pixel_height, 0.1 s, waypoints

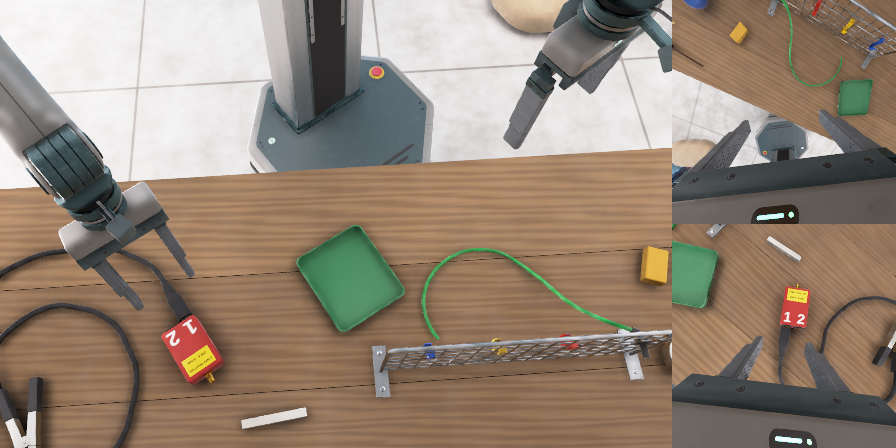R -274 836 255, 21 93 -30, -81 0 -58, 78. L 278 625 426, 0 100 0, -79 0 -61, 128. Camera 922, -1 92 39, 100 1 0

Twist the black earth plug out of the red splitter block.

R161284082500500500480 L552108297500500500500
